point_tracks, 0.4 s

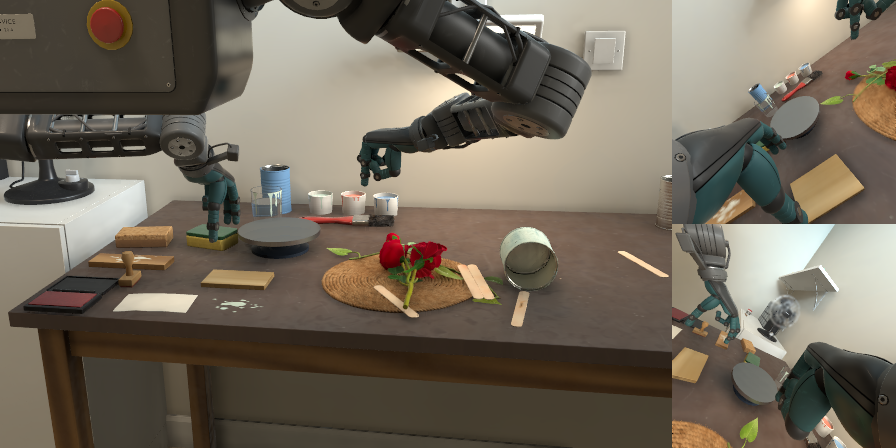R 58 -83 1407, -35 78 52, -73 -57 37, 0, tips 21 44 80, 18 47 124, 6 43 75, -10 40 66. L -206 4 1353, 3 95 30, -18 30 -94, 87, tips 15 4 125, 24 -97 125, 7 -98 125, -10 -40 66. Base. Camera 502, -2 -96 -29
0: (390.1, 125.3, 1.345)
1: (369.8, 182.2, 1.404)
2: (361.8, 176.4, 1.411)
3: (0.021, 0.044, 0.080)
4: (0.018, 0.047, 0.124)
5: (0.006, 0.043, 0.075)
6: (-0.010, 0.040, 0.066)
10: (216.5, 160.4, 1.317)
11: (211.7, 234.2, 1.303)
12: (230.8, 216.3, 1.403)
13: (0.015, 0.004, 0.125)
14: (0.024, -0.097, 0.125)
15: (0.007, -0.098, 0.125)
16: (-0.010, -0.040, 0.066)
base: (0.000, 0.000, 0.000)

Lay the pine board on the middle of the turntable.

0: (390.5, 130.1, 1.348)
1: (370.2, 186.7, 1.407)
2: (362.3, 180.9, 1.414)
4: (0.017, 0.048, 0.124)
10: (216.7, 165.9, 1.320)
11: (211.9, 239.6, 1.306)
12: (231.1, 221.3, 1.407)
13: (0.015, 0.005, 0.124)
14: (0.024, -0.098, 0.125)
